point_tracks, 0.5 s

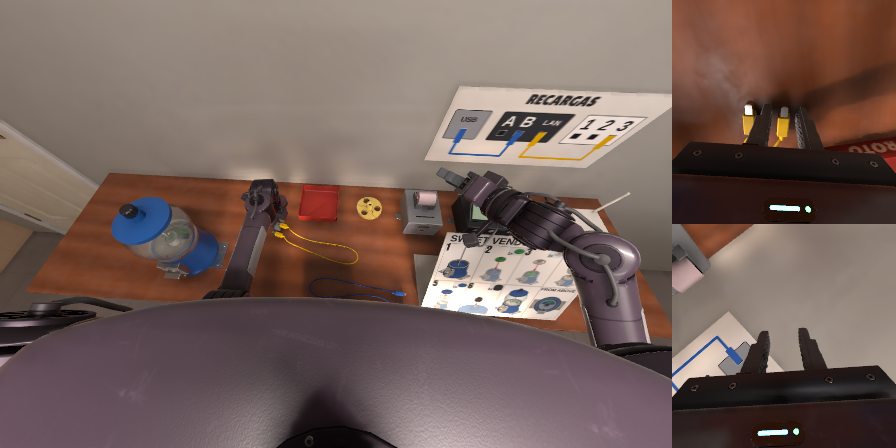R 265 -112 531, -37 -55 75, -78 -26 -58, 34. L -214 -1 856, 0 48 88, 35 -82 45, 28. Base. Camera 767, 0 -48 -88
0: (492.2, 199.9, 0.441)
1: (452.4, 180.1, 0.547)
2: (441.1, 171.4, 0.515)
10: (271.0, 205.6, 0.751)
11: (281.8, 217.7, 0.867)
12: (275.9, 228.0, 0.845)
base: (0.000, 0.000, 0.000)

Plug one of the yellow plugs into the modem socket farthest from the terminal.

0: (492.2, 199.9, 0.441)
1: (452.4, 180.1, 0.547)
2: (441.2, 171.4, 0.515)
10: (270.9, 205.6, 0.750)
11: (280.2, 220.7, 0.860)
12: (277.8, 225.0, 0.851)
